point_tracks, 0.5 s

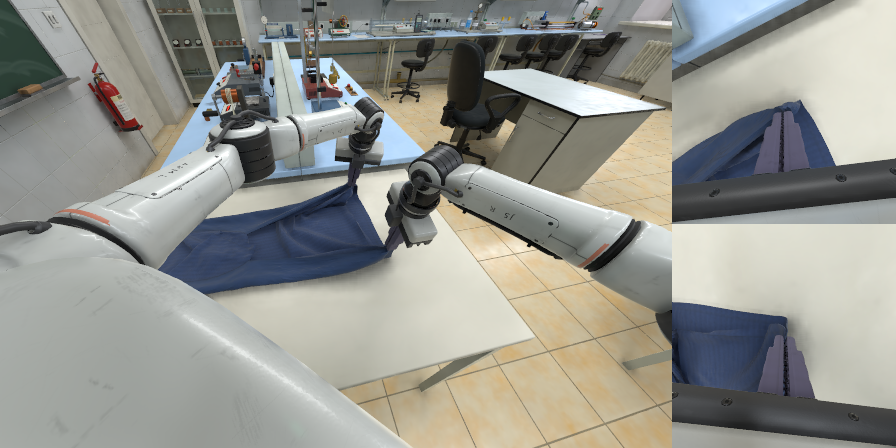R 141 50 569, -5 52 86, 20 84 -50, 3. L 53 -144 752, -7 41 91, 99 10 4, 2. Base. Head 32 46. Camera 1337, 0 -70 -72
0: (405.5, 217.4, 0.466)
1: (389.1, 238.8, 0.574)
2: (392.1, 246.9, 0.563)
10: (356.5, 155.8, 0.642)
11: (354.1, 180.5, 0.752)
12: (347.6, 179.8, 0.751)
base: (0.000, 0.000, 0.000)
head: (0.558, 0.801)

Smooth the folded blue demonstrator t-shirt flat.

0: (405.6, 216.3, 0.469)
1: (389.2, 237.2, 0.578)
2: (392.0, 245.1, 0.567)
10: (357.8, 156.3, 0.640)
11: (355.4, 181.0, 0.749)
12: (348.8, 180.9, 0.748)
